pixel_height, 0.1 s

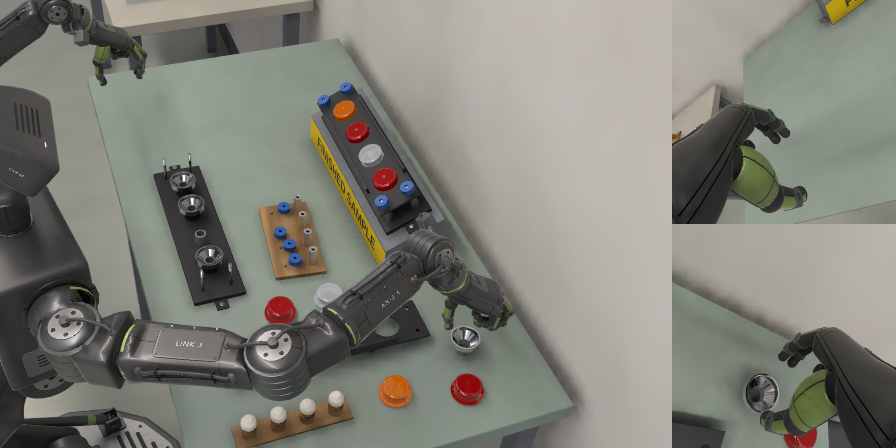R 294 1183 984, 0 100 -1, 99 0 13, 64, tips 15 7 124, 24 86 125, 7 86 125, -10 40 67, -22 39 60. L -416 1128 1601, 0 100 1, -88 1 -47, 62, tips 15 -8 124, 24 -85 125, 7 -85 125, -10 -40 66, -21 -39 60. Base. Camera 1261, 3 70 72, 100 -5 0

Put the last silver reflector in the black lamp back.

R470323073500500500501t500499500i501500500m500500500r500500499l500500500 L120075133500500500501t500500500i500500500m500499500l500500499 B500500500
